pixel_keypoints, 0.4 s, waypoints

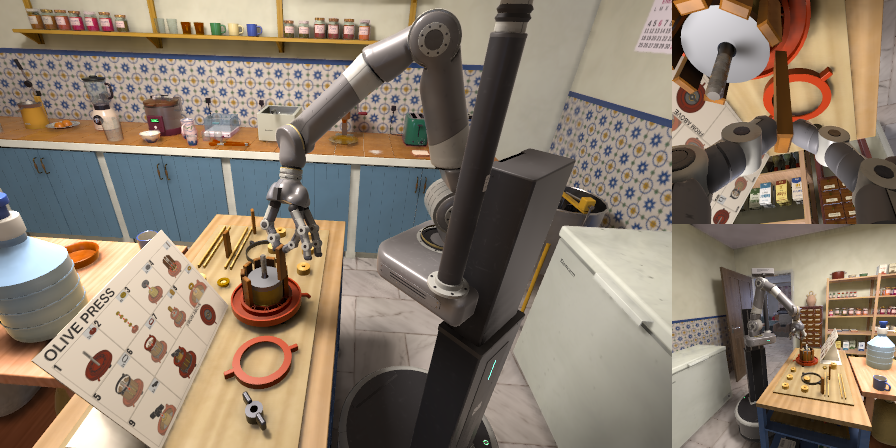R -145 55 921, -14 98 11, 91 18 -37, 6, tips 0 -16 175, 30 95 176, 0 14 177, -30 95 176. Base. Camera 758, 3 -87 -49

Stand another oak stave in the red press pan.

R451486532443549526449551530t500514494i500501500m500478490r500500500 B500500500
